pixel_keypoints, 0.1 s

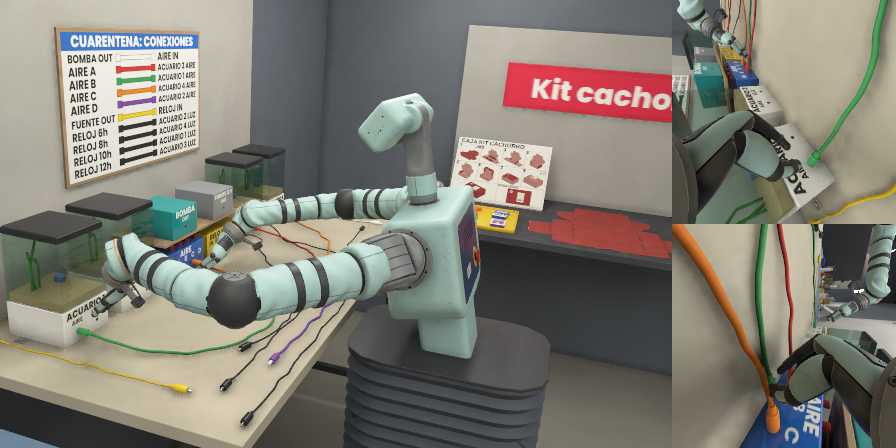R -368 125 1707, -71 64 29, -13 29 -95, 9, tips 12 24 104, 12 54 106, 6 36 62. L -497 182 1306, -69 70 18, -13 12 -98, 9, tips 13 -24 104, 13 -55 105, 5 -36 62. Base. Camera 1501, 7 -95 -30

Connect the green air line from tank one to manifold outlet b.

R395529502368568499366572504t500502501i500497500m500500500 L301569500263630502268626498t500500500i500500500m500500500 B500500500
